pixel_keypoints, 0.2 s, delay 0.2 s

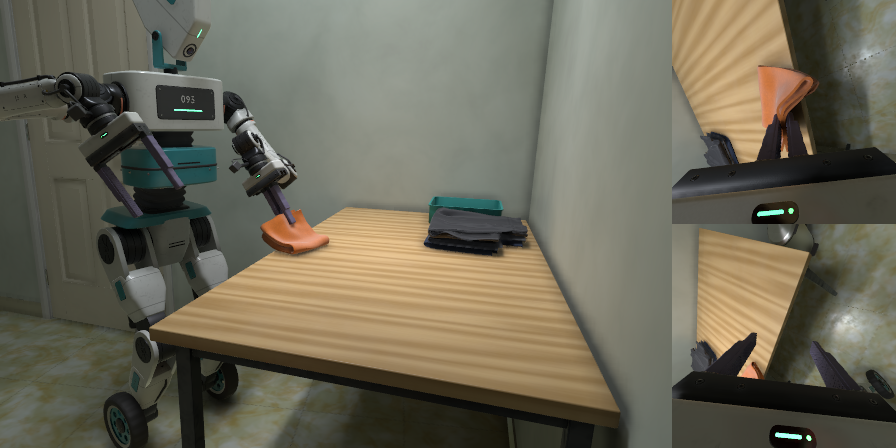R -373 -55 924, 54 83 14, -84 52 17, 100. L -136 -7 1274, 49 87 -5, -76 45 46, 10. Base. Camera 1120, 2 -98 -22

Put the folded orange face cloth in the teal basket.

R285386500343436500299482500 L439422490455479492461475495 B500500500
